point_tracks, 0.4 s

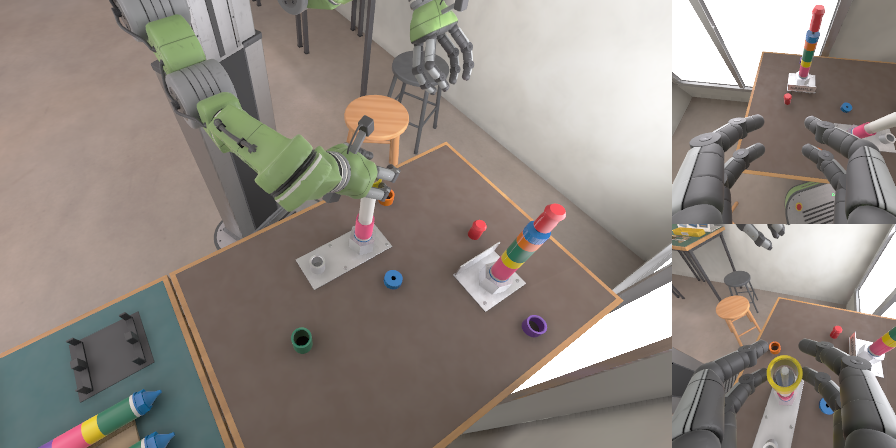R 71 -98 651, 49 -14 86, 76 54 -35, 33, tips 18 -24 146, 18 24 147, -18 26 147, -18 -25 147. L 233 -298 729, 39 86 33, -80 49 -34, 44, tips 18 30 147, 18 -30 146, -18 -30 146, -18 30 147. Camera 747, 1 -55 -83
0: (342.5, 170.8, 0.548)
1: (361.9, 163.1, 0.660)
2: (384.7, 177.0, 0.642)
3: (0.018, -0.024, 0.146)
4: (0.018, 0.024, 0.147)
5: (-0.018, 0.026, 0.147)
6: (-0.018, -0.025, 0.147)
10: (430.0, 18.9, 0.689)
11: (436.6, 85.2, 0.718)
12: (458.0, 74.3, 0.740)
13: (0.018, 0.030, 0.147)
14: (0.018, -0.030, 0.146)
15: (-0.018, -0.030, 0.146)
16: (-0.018, 0.030, 0.147)

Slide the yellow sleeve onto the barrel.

0: (342.8, 175.8, 0.558)
1: (361.7, 167.3, 0.670)
2: (384.5, 181.4, 0.651)
3: (0.018, -0.025, 0.146)
4: (0.018, 0.025, 0.146)
5: (-0.018, 0.015, 0.144)
6: (-0.018, -0.016, 0.144)
10: (430.0, 19.1, 0.689)
11: (436.5, 85.4, 0.718)
12: (458.1, 74.3, 0.740)
14: (0.018, -0.030, 0.147)
15: (-0.018, -0.031, 0.146)
